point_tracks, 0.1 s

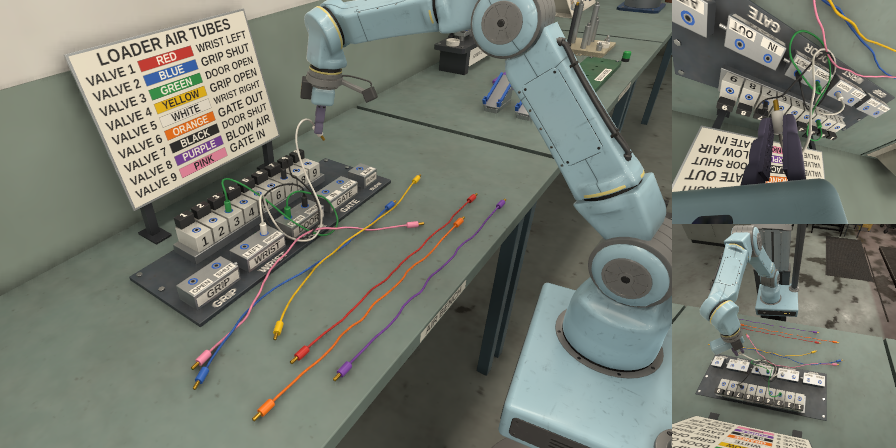R -35 -197 1009, -13 83 55, 5 56 -83, 12. Base. Camera 1472, -3 -82 -57
0: (325.0, 66.4, 0.943)
1: (317.6, 122.5, 1.022)
2: (317.9, 128.7, 0.996)
base: (0.000, 0.000, 0.000)

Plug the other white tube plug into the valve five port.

0: (318.4, 71.2, 0.936)
1: (306.0, 126.7, 1.012)
2: (304.8, 130.8, 0.995)
